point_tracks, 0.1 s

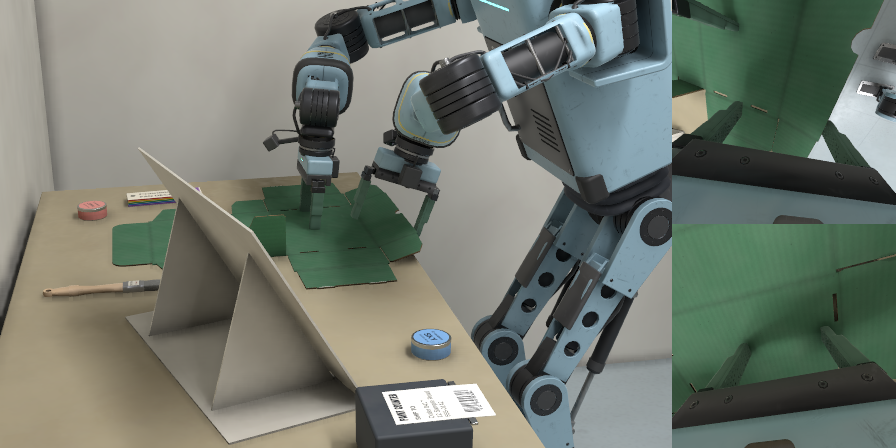R -50 -19 2039, -10 95 31, -19 -32 93, 98. L 92 -7 1912, -33 91 24, 93 26 27, 110. Base. Camera 671, -1 -94 -33
0: (314.5, 152.3, 2.002)
1: (314.4, 222.9, 1.984)
2: (303.7, 203.5, 2.094)
10: (409.1, 157.3, 1.883)
11: (418.9, 228.7, 1.930)
12: (352.7, 209.9, 1.895)
base: (0.000, 0.000, 0.000)

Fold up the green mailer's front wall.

0: (315.2, 159.5, 2.007)
1: (315.9, 230.1, 1.990)
2: (304.5, 209.9, 2.100)
10: (388.7, 141.8, 1.868)
11: (404.4, 212.7, 1.916)
12: (335.9, 198.7, 1.882)
